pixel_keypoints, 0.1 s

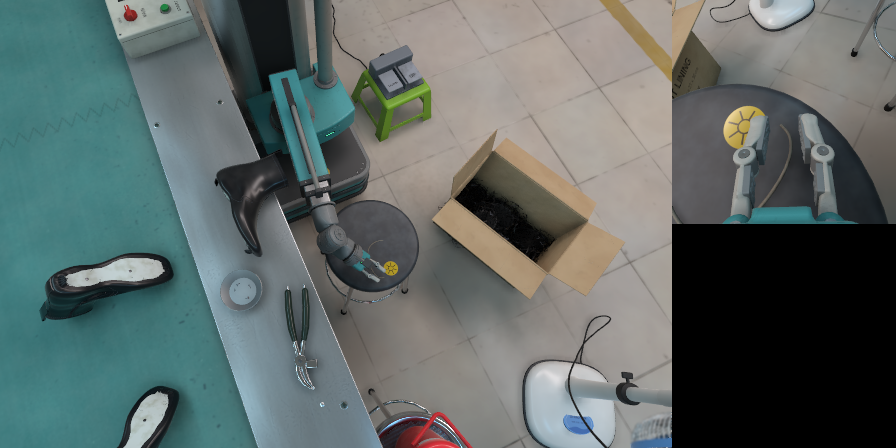R 132 155 1272, 74 56 36, -55 82 -15, 22. Camera 1745, 0 -31 -95

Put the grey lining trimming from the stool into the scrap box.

R513543500545565501538582501
